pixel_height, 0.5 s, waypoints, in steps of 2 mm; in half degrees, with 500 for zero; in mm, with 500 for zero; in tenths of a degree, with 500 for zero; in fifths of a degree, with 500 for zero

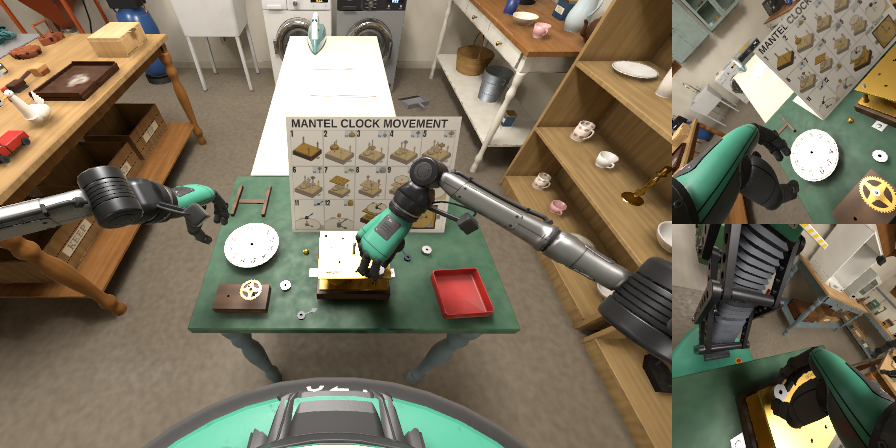R 89 520 292, -1 100 1, -76 0 -65, 17, tips 15 29 124, 24 61 125, 6 61 125, -10 43 56, -22 42 51. L -252 457 350, -1 100 1, -25 0 -97, 36, tips 15 -21 124, 23 -72 125, 6 -72 125, -10 -40 66, -22 -40 60. Base. Head 0 52. Camera 1489, 0 78 62, 100 0 0

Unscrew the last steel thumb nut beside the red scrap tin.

R377267485501378498486t501514496i499492497m501494498r500500500l500500500 L213227516500499499499t500500500i500500499m500500500r500500500l501500499 B500500500 E500500
